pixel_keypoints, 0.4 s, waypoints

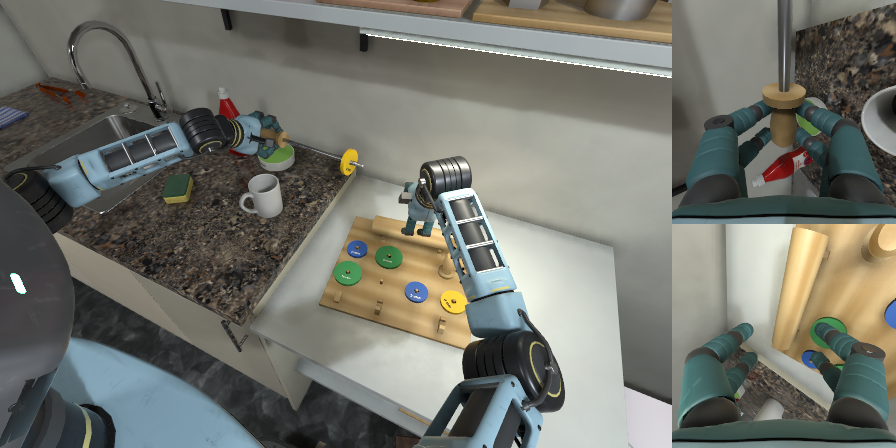R 181 -23 775, -2 25 97, -6 97 -25, 63, tips 19 -40 131, 19 40 131, -19 40 131, -19 -40 131. L -163 -221 831, 42 -19 89, -23 92 31, 17, tips 19 16 131, 19 -17 131, -19 -20 131, -19 19 131. Base. Camera 705, -3 -68 -74

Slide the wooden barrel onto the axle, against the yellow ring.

R583479603583482584575530580t500500500i500500500r500500500 L402365499433374497435361502t500472485i500544466m500547464r500455468
